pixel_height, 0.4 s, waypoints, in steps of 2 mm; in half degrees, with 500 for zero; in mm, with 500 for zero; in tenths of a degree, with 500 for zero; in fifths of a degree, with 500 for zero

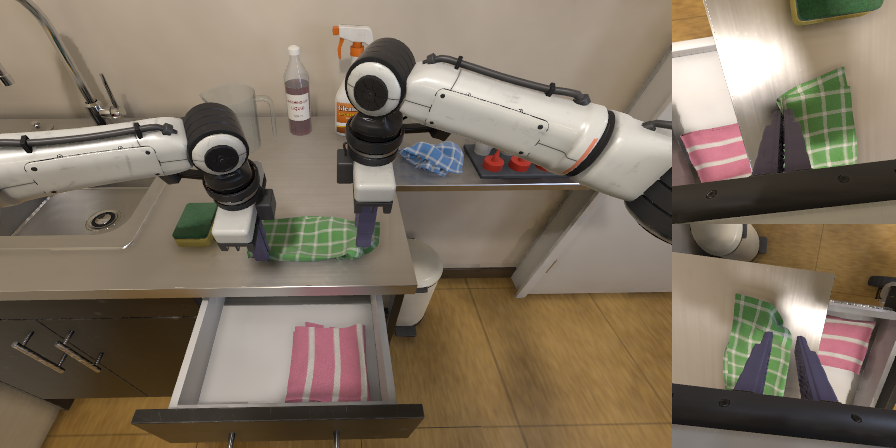R 45 383 356, 0 100 9, 0 9 -100, 30. L -134 436 353, 0 98 18, 0 -18 98, 3. Base. Head 0 46. Camera 1370, 0 72 70, 100 0 0

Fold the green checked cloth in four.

R385223500491499499500 L261251467500500500501 B500500500 E500500
